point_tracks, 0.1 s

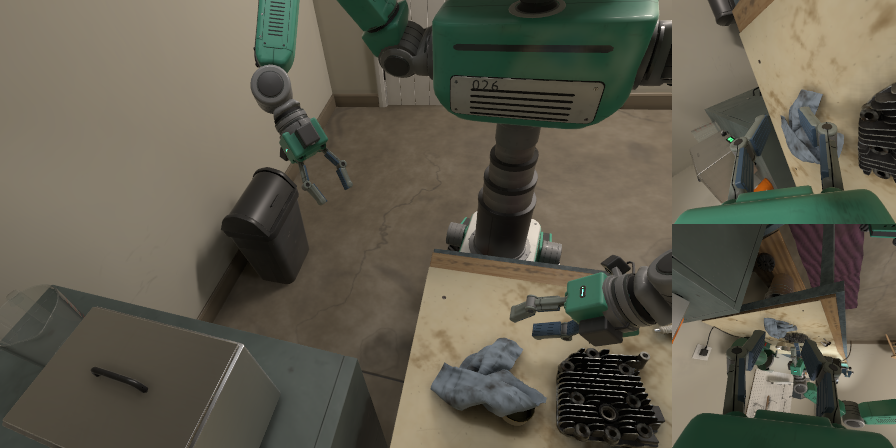R -4 -62 744, 52 85 6, 81 -52 27, 47. L 294 149 601, -47 38 80, 79 58 19, 37. Base. Camera 1529, -19 -67 -71
0: (299.1, 134.8, 0.736)
1: (318.0, 199.0, 0.735)
2: (347.0, 181.4, 0.753)
10: (609.5, 304.2, 0.506)
11: (541.6, 331.1, 0.607)
12: (515.3, 311.0, 0.596)
base: (0.000, 0.000, 0.000)

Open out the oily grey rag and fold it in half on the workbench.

0: (307.9, 148.3, 0.728)
1: (336.3, 208.9, 0.714)
2: (361.1, 189.7, 0.737)
10: (619.7, 335.0, 0.508)
11: (544.0, 353.1, 0.609)
12: (521.1, 332.9, 0.594)
